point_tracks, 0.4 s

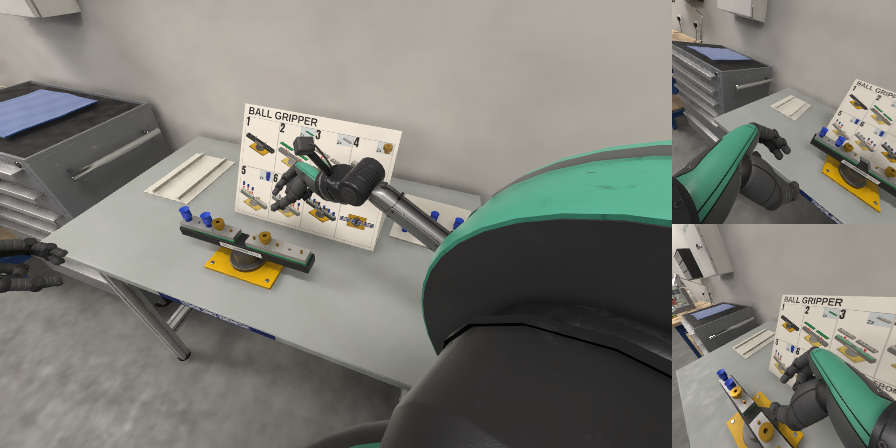R -124 -54 598, -75 50 45, -9 -74 67, 18, tips 15 24 124, 15 70 126, 6 44 74, -10 40 66, -21 39 60. L -462 72 465, 65 20 73, 51 60 -61, 40, tips 15 -19 124, 24 -75 125, 7 -74 125, -10 -40 66, -22 -39 59. Base. Head -42 43. Camera 567, 2 -72 -70
0: (316.9, 163.4, 0.544)
1: (275.4, 203.5, 0.585)
2: (276.2, 191.1, 0.610)
3: (0.015, 0.024, 0.124)
4: (0.015, 0.070, 0.126)
5: (0.006, 0.044, 0.074)
6: (-0.010, 0.040, 0.066)
7: (-0.021, 0.039, 0.060)
10: (-73.3, 259.9, 0.377)
11: (50.0, 280.8, 0.447)
12: (53.6, 255.0, 0.484)
13: (0.015, -0.019, 0.124)
14: (0.024, -0.075, 0.125)
15: (0.007, -0.074, 0.125)
16: (-0.010, -0.040, 0.066)
17: (-0.022, -0.039, 0.059)
base: (0.000, 0.000, 0.000)
head: (-0.733, 0.751)

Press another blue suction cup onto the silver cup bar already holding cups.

0: (374.3, 164.9, 0.544)
1: (329.4, 206.9, 0.579)
2: (326.5, 194.4, 0.604)
10: (-73.2, 259.9, 0.377)
11: (50.0, 280.9, 0.447)
12: (53.6, 255.0, 0.484)
13: (0.015, -0.020, 0.124)
14: (0.024, -0.074, 0.125)
17: (-0.021, -0.039, 0.059)
head: (-0.730, 0.750)
